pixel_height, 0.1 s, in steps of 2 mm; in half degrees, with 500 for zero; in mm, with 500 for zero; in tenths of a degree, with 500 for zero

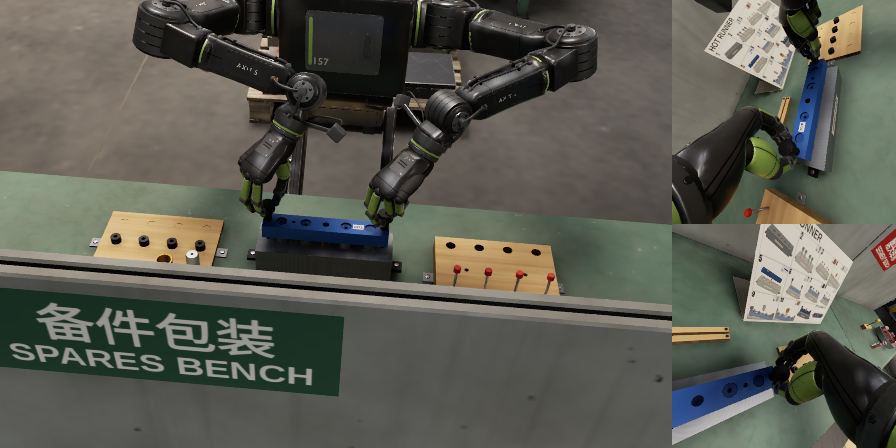R -89 929 1053, 0 100 -1, -73 -1 -68, 20, tips 15 29 124, 24 64 125, 6 64 125, -10 42 56, -22 42 51. L 131 929 1035, 1 100 0, 82 -1 58, 20, tips 16 -30 124, 24 -65 125, 6 -64 125, -10 -42 56, -22 -42 51. Base. Camera 1869, 3 68 73, 100 -4 0

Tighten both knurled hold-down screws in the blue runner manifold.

R268203470501539499485t504518495i498490497m500491497r500500500l500500500 L386214470501539501485t500481494i498511497m500506498r500499499l500500500 B500500500
